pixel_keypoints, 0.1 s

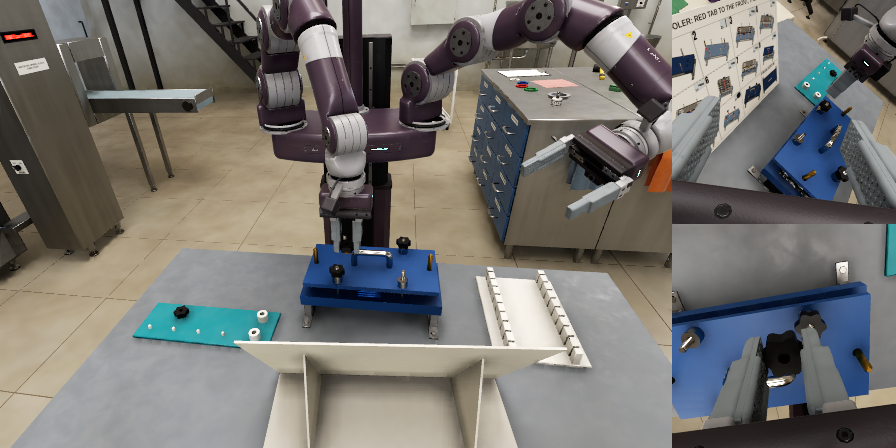R 22 41 752, 3 86 52, -99 -5 14, 28. L 340 -58 599, -87 48 6, -35 -70 62, 94. Base. Camera 651, -4 -85 -52

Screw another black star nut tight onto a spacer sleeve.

R546448498549528505539530492 L781388500
